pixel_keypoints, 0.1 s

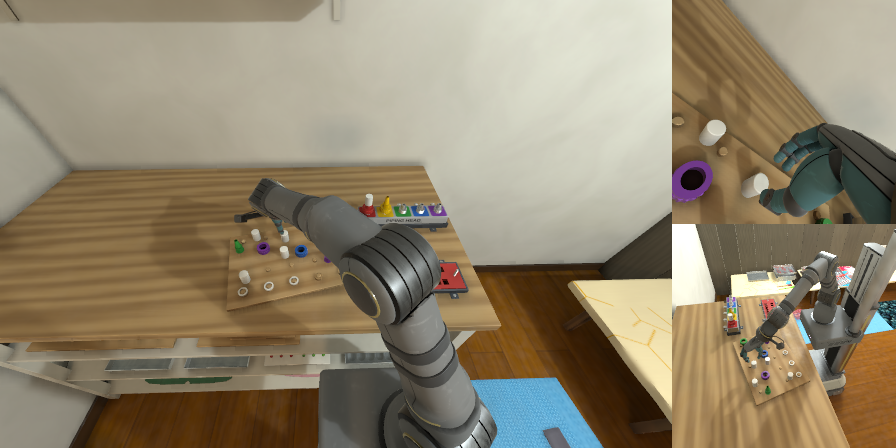R -153 3 707, 0 70 72, -5 -72 70, 31, tips 12 17 104, 20 61 105, 5 61 105. Base. Camera 583, 0 -70 -72

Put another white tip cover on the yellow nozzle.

R439453508446510512447495503t500500500i500500500m500500500 B500500500
